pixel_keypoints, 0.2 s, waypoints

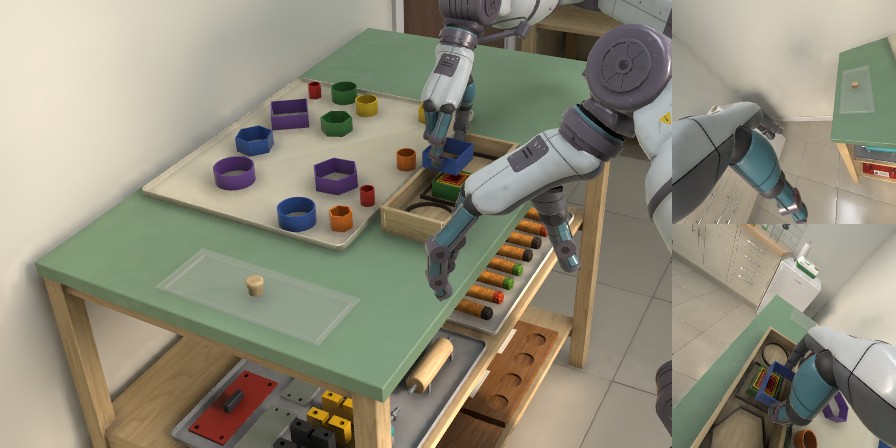R 192 -132 1560, 5 83 55, -54 49 -69, 40, tips 22 16 153, 21 97 154, 9 55 79. L 183 47 984, 6 84 55, 99 -12 8, 119, tips 22 14 152, 30 -130 154, 6 -130 154. Base. Camera 843, -6 -84 -54

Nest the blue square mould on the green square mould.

R617300492622388488610404495t500509499i501490499m500500500 L672421500 B500500500
